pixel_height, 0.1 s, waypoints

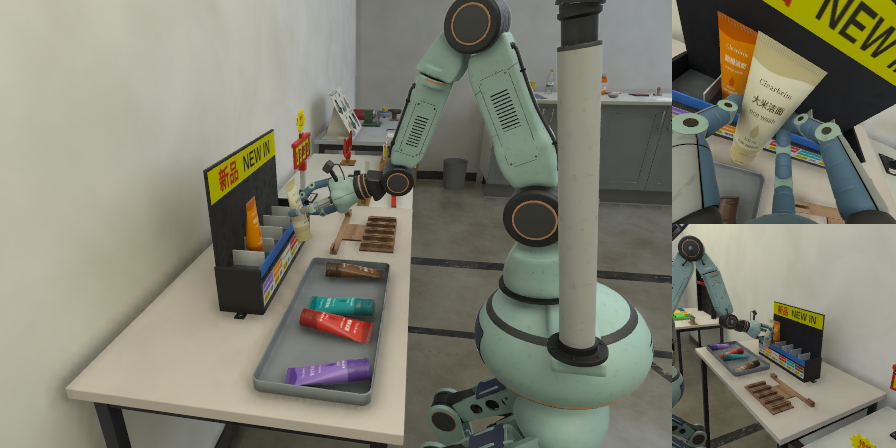R -88 379 1014, -91 35 20, 23 5 97, 32, tips 0 -58 148, 6 3 146, -7 3 146. Base. Camera 567, 0 39 92, 100 1 0

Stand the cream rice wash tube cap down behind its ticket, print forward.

R276199195506492528485t500507500i495494496m505497497 B500500500
